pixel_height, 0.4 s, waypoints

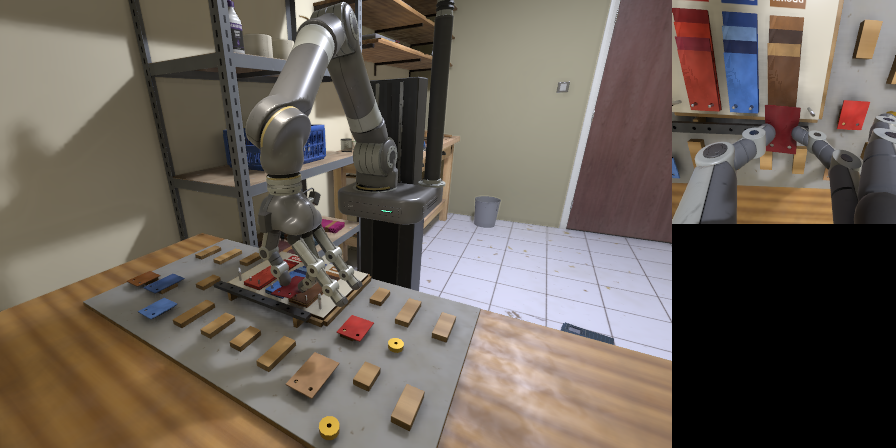R -91 312 541, 1 100 1, 85 0 -52, 21, tips 0 -24 176, 30 118 162, 0 21 178, -30 122 159. Base. Camera 408, -1 35 94, 100 3 0

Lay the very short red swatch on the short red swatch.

R270261095502501499485t500502499i500504496m500497499r500500500 B500500500
